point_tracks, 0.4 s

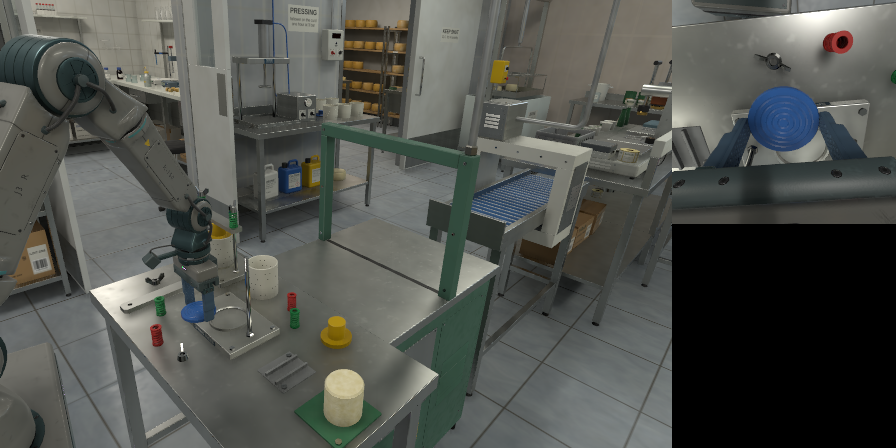R -303 184 956, -4 92 39, -71 -30 64, 74. Base. Camera 663, 4 -92 -40
0: (193.3, 257.8, 0.909)
1: (209.2, 315.2, 0.926)
2: (187.9, 297.2, 0.986)
base: (0.000, 0.000, 0.000)

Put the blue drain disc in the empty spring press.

0: (216.0, 260.1, 0.978)
1: (230.0, 313.2, 0.996)
2: (209.6, 296.8, 1.054)
base: (0.000, 0.000, -0.001)
